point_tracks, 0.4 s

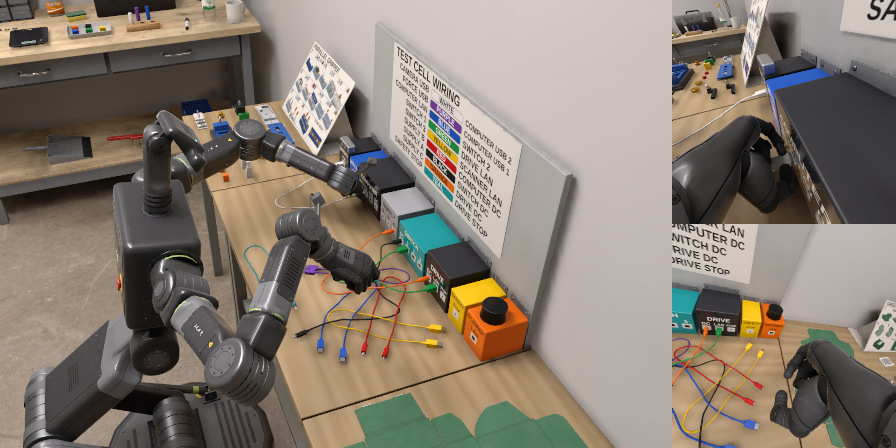R 41 128 1412, 5 63 78, 99 10 -14, 8, tips 18 30 107, 18 64 108, 7 43 74, -10 41 66, -22 39 60. L 85 -89 2059, 46 56 68, 34 60 -72, 4, tips 17 -33 107, 20 -59 109, 7 -45 62, -10 -43 56, -22 -42 51. Base. Camera 1183, 0 -81 -59
0: (352.2, 248.9, 1.319)
1: (347.3, 280.9, 1.414)
2: (360.1, 282.4, 1.410)
3: (0.018, 0.030, 0.107)
4: (0.018, 0.064, 0.108)
5: (0.007, 0.043, 0.074)
6: (-0.010, 0.041, 0.066)
7: (-0.022, 0.039, 0.060)
10: (344.6, 171.8, 1.977)
11: (363.0, 197.2, 2.050)
12: (360.2, 192.9, 2.068)
13: (0.017, -0.033, 0.107)
14: (0.020, -0.059, 0.109)
15: (0.007, -0.045, 0.062)
16: (-0.010, -0.043, 0.056)
17: (-0.022, -0.042, 0.051)
base: (0.000, 0.000, 0.000)

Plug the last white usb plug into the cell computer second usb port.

0: (352.4, 249.1, 1.319)
1: (347.5, 281.1, 1.414)
2: (360.4, 282.5, 1.410)
5: (0.007, 0.043, 0.075)
6: (-0.010, 0.040, 0.065)
7: (-0.021, 0.039, 0.059)
10: (345.1, 171.9, 1.976)
11: (363.7, 197.7, 2.048)
12: (360.5, 192.8, 2.068)
13: (0.017, -0.030, 0.107)
14: (0.018, -0.062, 0.109)
15: (0.007, -0.045, 0.063)
16: (-0.010, -0.043, 0.055)
